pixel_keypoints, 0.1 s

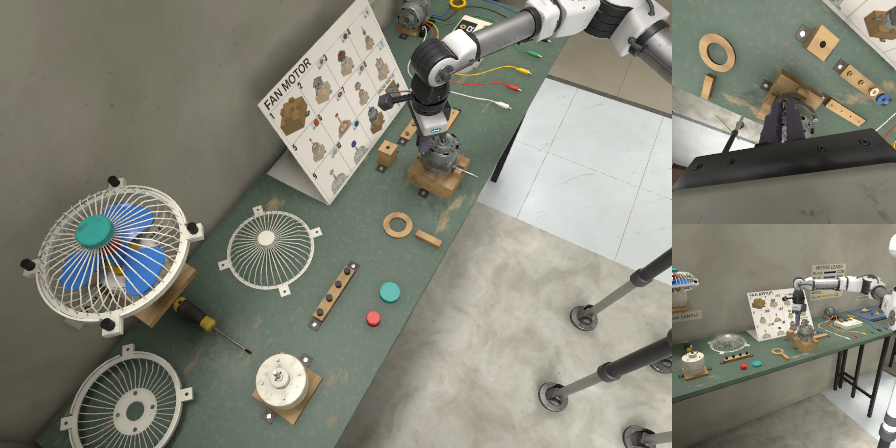R 191 -177 986, 8 49 87, -20 -84 50, 8. Base. Camera 913, -6 -50 -87

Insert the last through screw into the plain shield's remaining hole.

R590324506586388507583378503 B500500500
